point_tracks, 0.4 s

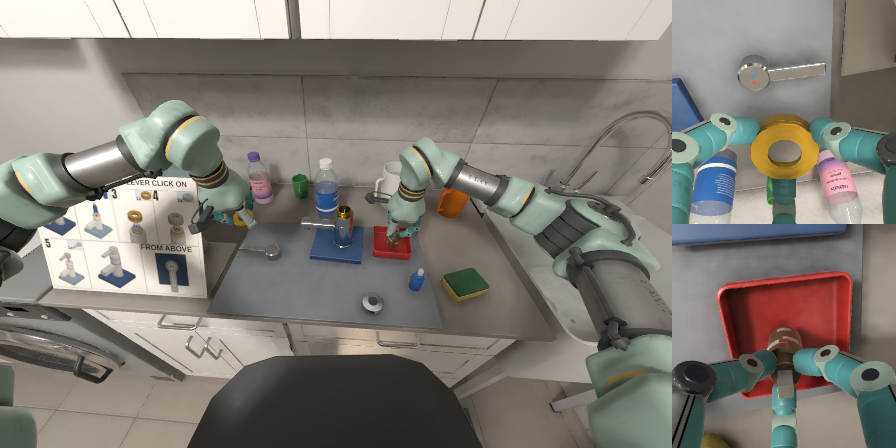R 172 24 639, -1 64 77, 67 -56 48, 15, tips 0 -14 146, 14 8 146, -14 8 146. L -221 -15 535, 0 47 88, -96 25 -13, 40, tips 0 28 145, 24 -13 146, -25 -14 146. Base. Head -1 42. Camera 530, 0 -74 -68
0: (405.9, 201.5, 0.547)
1: (391.8, 235.0, 0.631)
2: (398.4, 227.9, 0.648)
3: (0.000, -0.014, 0.146)
4: (0.014, 0.008, 0.146)
5: (-0.014, 0.008, 0.146)
10: (219.6, 185.5, 0.429)
11: (229.6, 219.6, 0.531)
12: (255.0, 213.5, 0.539)
13: (0.000, 0.028, 0.145)
14: (0.024, -0.013, 0.146)
15: (-0.025, -0.014, 0.146)
base: (0.000, 0.000, 0.000)
head: (-0.016, 0.736)

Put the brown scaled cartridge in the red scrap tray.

0: (405.1, 204.2, 0.552)
1: (390.6, 237.6, 0.635)
2: (398.3, 229.3, 0.654)
3: (0.000, -0.018, 0.146)
4: (0.017, 0.009, 0.146)
5: (-0.016, 0.010, 0.146)
10: (219.4, 185.5, 0.429)
11: (232.6, 218.9, 0.532)
12: (251.8, 214.3, 0.538)
13: (0.000, -0.002, 0.129)
14: (-0.010, 0.008, 0.123)
15: (0.010, 0.010, 0.120)
